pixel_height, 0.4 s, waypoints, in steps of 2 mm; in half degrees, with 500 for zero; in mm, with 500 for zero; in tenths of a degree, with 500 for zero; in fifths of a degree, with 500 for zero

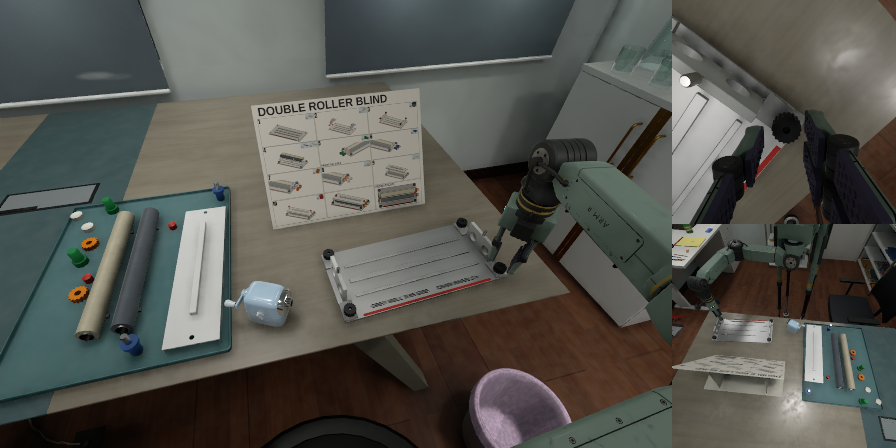R 362 536 440, 0 100 0, 82 0 -57, 31. Base. Head 2 45. Camera 1344, 0 70 71, 100 0 0

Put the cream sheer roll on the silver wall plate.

R432234414500482500513 B500500500 E501500
